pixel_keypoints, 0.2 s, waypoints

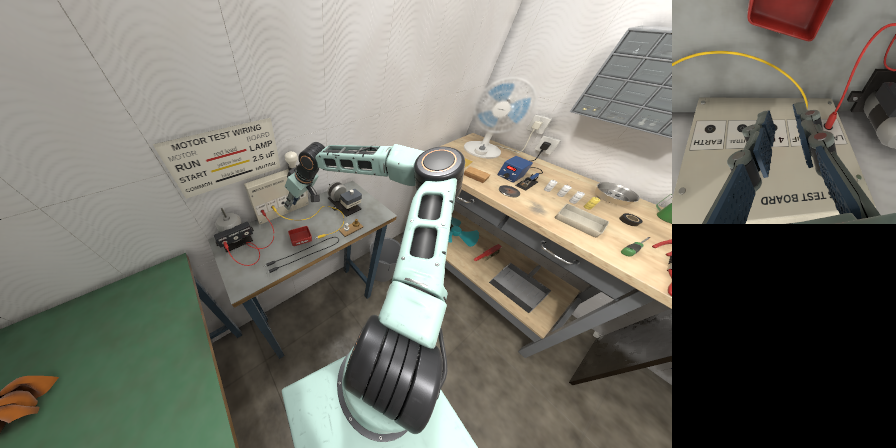R -177 -84 888, -40 40 83, -58 59 -56, 24. Camera 717, 0 -70 -72

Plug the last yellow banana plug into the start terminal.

R477442507466464497462473492
